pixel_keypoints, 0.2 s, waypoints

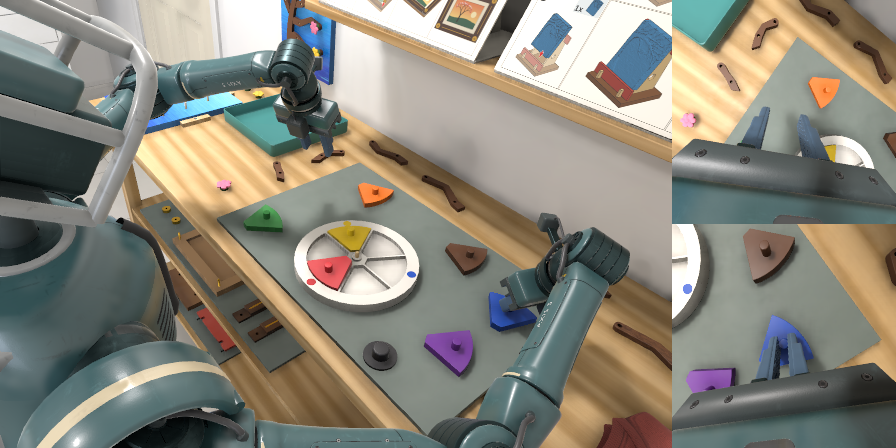R 287 128 816, -18 41 89, 96 -14 26, 12. L -37 -153 977, 16 49 86, 87 34 -35, 40. Base. Camera 628, 5 -79 -62

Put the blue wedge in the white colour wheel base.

R716568486669606491680602487
